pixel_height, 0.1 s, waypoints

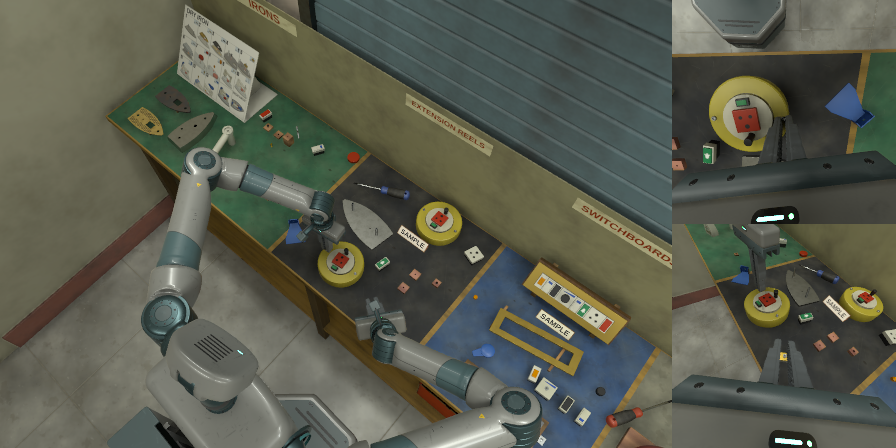R 17 1524 567, -12 71 70, 99 1 17, 12. L -122 1602 793, 0 100 0, -82 0 57, 7. Camera 1657, -5 88 48, 100 6 0

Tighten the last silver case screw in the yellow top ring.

R372302133499501500500 L326246051500515500493
